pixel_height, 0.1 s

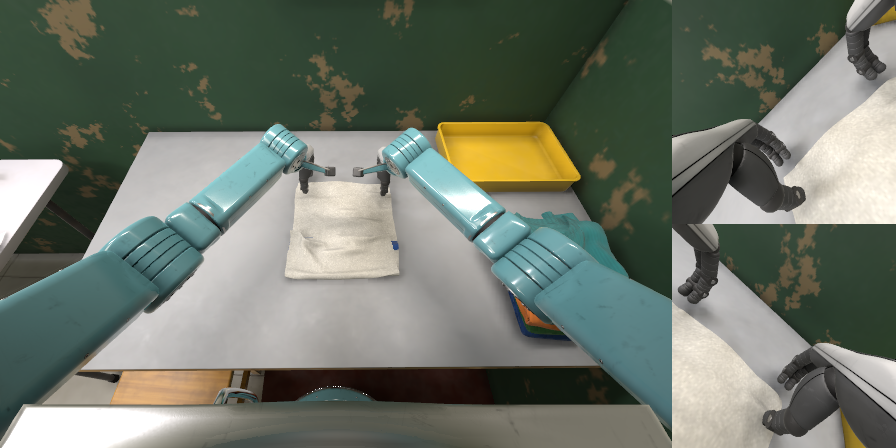R 118 562 503, 0 100 0, 5 0 100, 42, tips 15 19 124, 21 75 125, 4 76 125. L -74 561 511, 0 100 0, -5 0 -100, 42, tips 14 -18 124, 21 -75 125, 4 -75 125. Base. Head 0 56. Camera 594, 0 83 56, 100 0 0

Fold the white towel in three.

R381183024500500500501t500500500i500499500m500499500 L306181023500500500501t500500500i500500500m500501500 B500500500 E500500
